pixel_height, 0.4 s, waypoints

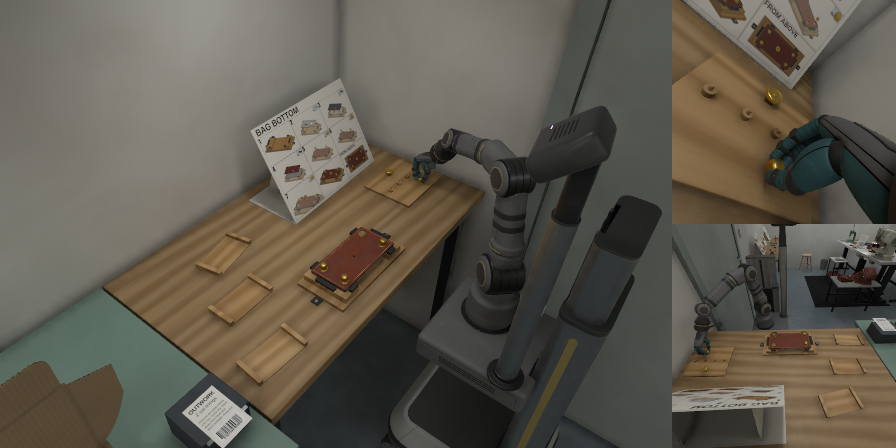R 284 980 1378, 0 100 0, -56 0 83, 9, tips 12 29 105, 20 51 106, 5 51 105. Base. Camera 1006, 1 65 76, 100 -1 0

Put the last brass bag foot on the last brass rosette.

R418172058500481500491t501512497i499495498m500494497
